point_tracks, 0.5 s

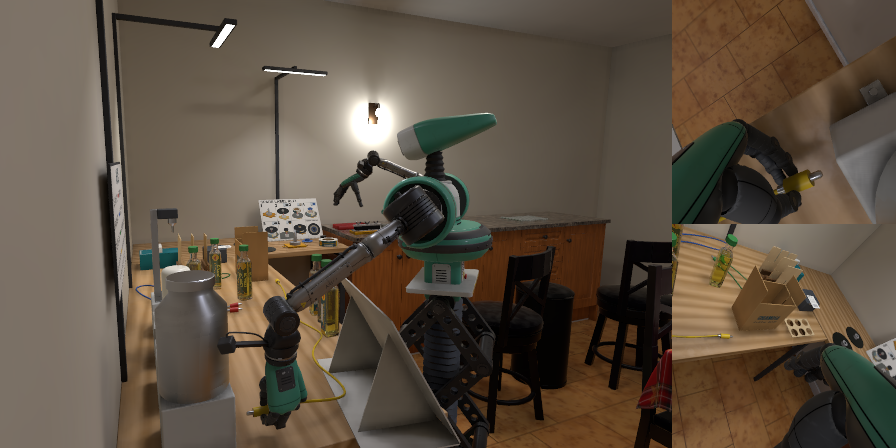R 52 -87 1891, -1 99 15, -91 -7 40, 96, tips 15 -12 123, 21 106 124, 4 106 125, -13 107 122, -28 104 102. L -138 367 874, -34 61 71, -39 -78 49, 11, tips 15 -33 125, 23 -59 125, 7 -59 125, -10 -43 56, -22 -42 51. Base. Camera 547, 1 -99 -15
0: (347.7, 174.6, 1.873)
1: (359.8, 203.4, 1.868)
2: (334.9, 201.9, 1.914)
3: (0.015, -0.012, 0.123)
4: (0.021, 0.106, 0.124)
5: (0.004, 0.106, 0.125)
6: (-0.013, 0.107, 0.122)
7: (-0.028, 0.104, 0.102)
10: (280.9, 387.2, 0.788)
11: (263.1, 400.2, 0.882)
12: (268.0, 415.9, 0.866)
13: (0.015, -0.033, 0.125)
14: (0.023, -0.059, 0.125)
15: (0.007, -0.059, 0.125)
16: (-0.010, -0.043, 0.056)
17: (-0.022, -0.042, 0.051)
base: (0.000, 0.000, 0.000)

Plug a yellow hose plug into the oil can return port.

0: (347.4, 174.6, 1.873)
1: (359.6, 203.4, 1.868)
2: (334.6, 202.0, 1.914)
10: (265.4, 390.6, 0.777)
11: (250.4, 406.1, 0.868)
12: (253.3, 416.3, 0.858)
13: (0.019, -0.047, 0.121)
14: (0.022, -0.049, 0.121)
15: (0.006, -0.056, 0.124)
17: (-0.022, -0.042, 0.050)
